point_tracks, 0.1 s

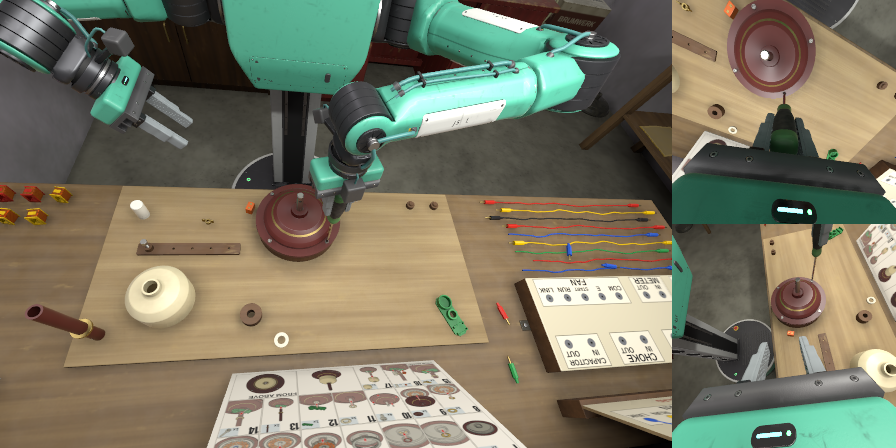R -280 -169 554, 56 38 74, 7 87 -49, 44. L 2 -34 584, -15 50 85, 93 -21 29, 29. Base. Camera 694, 15 -49 -86
0: (106.7, 82.0, 0.466)
1: (183.3, 117.2, 0.570)
2: (177.0, 142.7, 0.539)
10: (347.3, 162.9, 0.481)
11: (347.6, 202.7, 0.591)
12: (323.7, 207.8, 0.577)
base: (0.000, 0.000, 0.000)

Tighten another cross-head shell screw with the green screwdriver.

0: (106.6, 82.1, 0.465)
1: (183.3, 117.3, 0.570)
2: (177.0, 142.8, 0.538)
10: (347.1, 164.5, 0.483)
11: (340.6, 207.3, 0.586)
12: (330.3, 205.0, 0.585)
